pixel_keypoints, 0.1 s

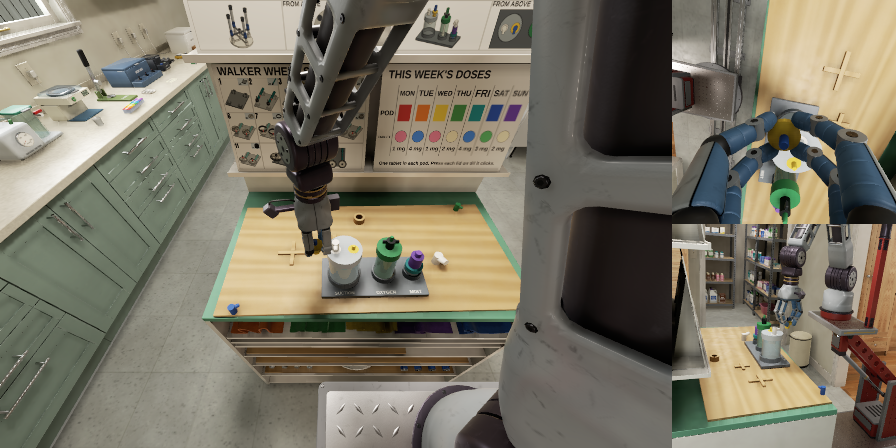R -46 47 560, 0 69 73, -24 -71 67, 14, tips 19 -15 146, 18 16 145, -18 14 145, -18 -14 145. Base. Head 0 47. Camera 657, 0 -68 -73

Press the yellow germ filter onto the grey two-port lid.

R501454515501519521501510504t500507497i500489496m500490496r500510496
